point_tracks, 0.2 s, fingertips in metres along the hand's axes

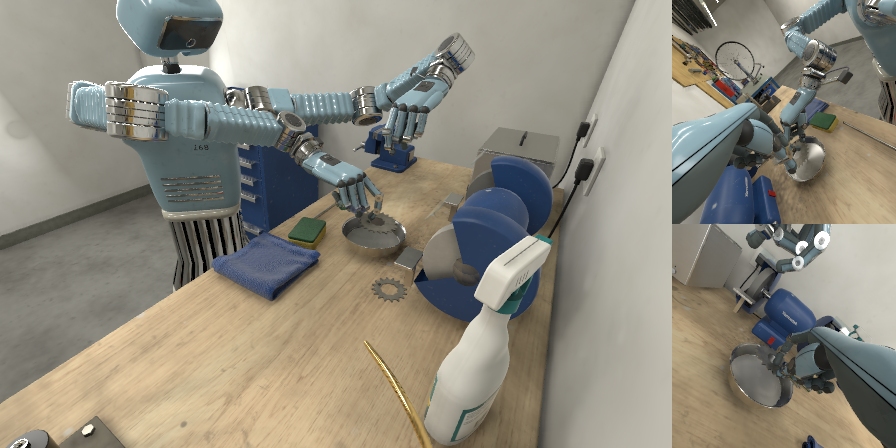R 48 -24 744, 10 89 43, 82 17 -55, 0, tips 20 92 121, 32 116 129, 7 67 82, -9 63 72, -21 60 62. L 146 -181 758, -2 85 52, 69 -36 63, 12, tips 17 -63 127, 16 -114 128, 7 -70 82, -10 -63 72, -21 -61 62. Camera 447, 3 -85 -52
0: (351.9, 161.1, 0.692)
1: (352.4, 211.9, 0.750)
2: (360.0, 213.2, 0.739)
3 thumb: (0.020, 0.092, 0.121)
4 index: (0.032, 0.116, 0.129)
5 middle: (0.007, 0.067, 0.082)
6 ring: (-0.009, 0.063, 0.072)
7 little: (-0.021, 0.060, 0.062)
10: (405.1, 89.8, 0.696)
11: (402.0, 143.5, 0.768)
12: (394.0, 146.4, 0.748)
13 thumb: (0.017, -0.063, 0.127)
14 index: (0.016, -0.114, 0.128)
15 middle: (0.007, -0.070, 0.082)
16 ring: (-0.010, -0.063, 0.072)
17 little: (-0.021, -0.061, 0.062)

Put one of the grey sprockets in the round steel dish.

0: (351.7, 165.1, 0.695)
1: (352.3, 215.3, 0.753)
2: (359.8, 216.7, 0.742)
3 thumb: (0.020, 0.093, 0.121)
4 index: (0.029, 0.108, 0.128)
5 middle: (0.007, 0.069, 0.081)
6 ring: (-0.009, 0.062, 0.071)
7 little: (-0.020, 0.060, 0.062)
10: (405.1, 89.8, 0.696)
11: (401.7, 143.6, 0.768)
12: (394.2, 146.4, 0.749)
13 thumb: (0.016, -0.065, 0.127)
15 middle: (0.007, -0.069, 0.082)
17 little: (-0.020, -0.061, 0.062)
